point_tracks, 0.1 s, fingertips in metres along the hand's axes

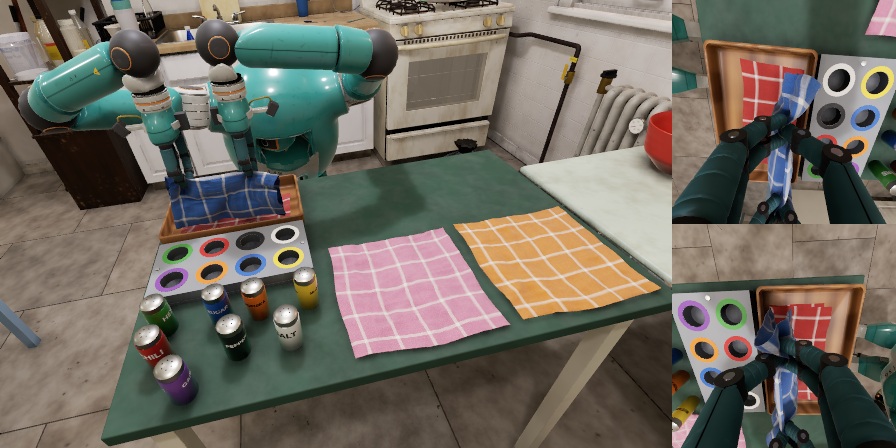R -312 -91 707, 6 79 61, -22 -59 78, 0, tips 0 -7 147, 12 2 146, -12 5 148. L -183 -116 722, 6 79 61, 22 59 -78, 0, tips 0 5 146, 12 -5 148, -12 -4 147. Base. Camera 480, -6 -79 -61
0: (160.1, 121.1, 0.633)
1: (181.1, 180.5, 0.699)
2: (182.4, 175.7, 0.714)
3 thumb: (0.000, -0.007, 0.147)
4 index: (0.012, 0.002, 0.146)
5 middle: (-0.012, 0.005, 0.148)
10: (233.5, 110.6, 0.649)
11: (247.1, 169.7, 0.714)
12: (246.9, 165.3, 0.730)
13 thumb: (0.000, 0.005, 0.146)
14 index: (0.012, -0.005, 0.148)
15 middle: (-0.012, -0.004, 0.147)
base: (0.000, 0.000, 0.000)

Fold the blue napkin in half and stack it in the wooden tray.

0: (159.8, 121.1, 0.633)
1: (180.8, 180.5, 0.699)
2: (182.1, 175.8, 0.714)
3 thumb: (0.000, 0.026, 0.125)
4 index: (0.012, -0.019, 0.134)
5 middle: (-0.012, -0.023, 0.132)
10: (233.6, 110.6, 0.649)
11: (247.2, 169.7, 0.714)
12: (247.0, 165.3, 0.730)
13 thumb: (0.000, -0.027, 0.124)
14 index: (0.012, 0.023, 0.131)
15 middle: (-0.012, 0.019, 0.133)
